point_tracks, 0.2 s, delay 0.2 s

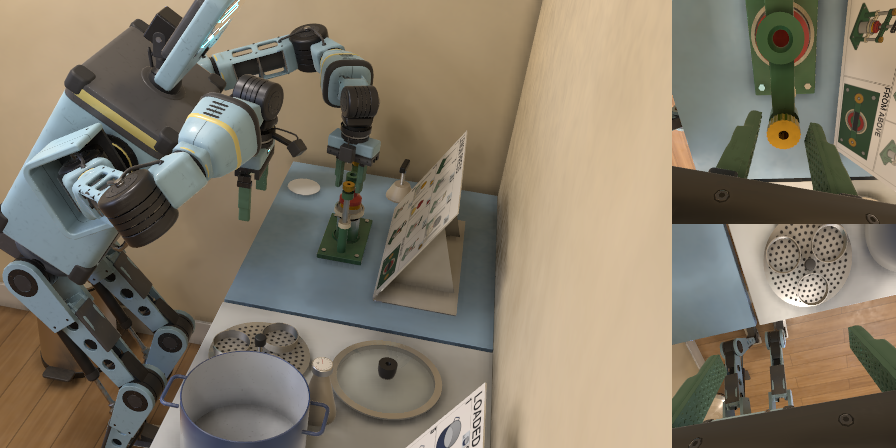R -157 -48 1568, -9 84 53, -18 51 -84, 110. L 30 -93 1915, -10 84 53, 90 31 -32, 40. Base. Camera 1132, 9 -84 -53
0: (254.9, 141.0, 1.505)
1: (261.0, 181.6, 1.623)
2: (242.8, 214.6, 1.513)
10: (353.9, 136.7, 1.852)
11: (359.8, 186.9, 1.905)
12: (336.5, 179.4, 1.925)
base: (0.000, 0.000, 0.000)

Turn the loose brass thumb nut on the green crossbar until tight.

0: (255.0, 141.3, 1.505)
1: (261.1, 181.9, 1.623)
2: (242.9, 214.9, 1.513)
10: (354.1, 136.3, 1.852)
11: (354.6, 186.6, 1.903)
12: (341.7, 179.2, 1.927)
